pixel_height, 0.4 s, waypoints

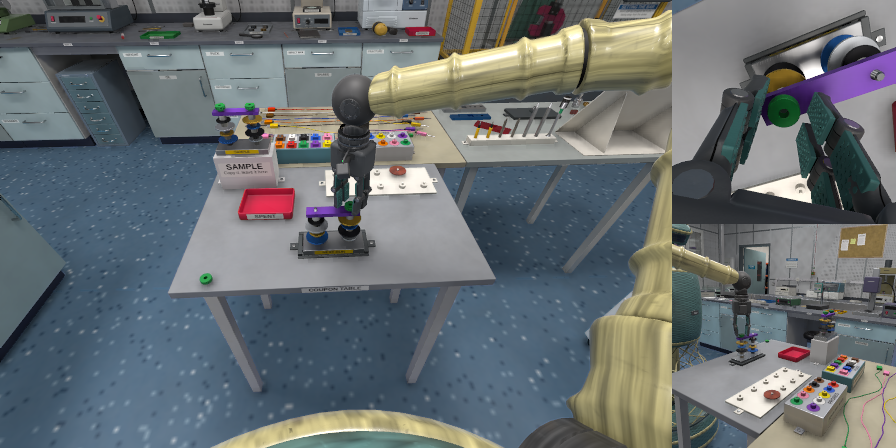R 34 443 556, 0 100 1, -83 -1 56, 37. Camera 594, 0 68 73, 100 0 0

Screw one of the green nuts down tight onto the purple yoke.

R350199151500401499500
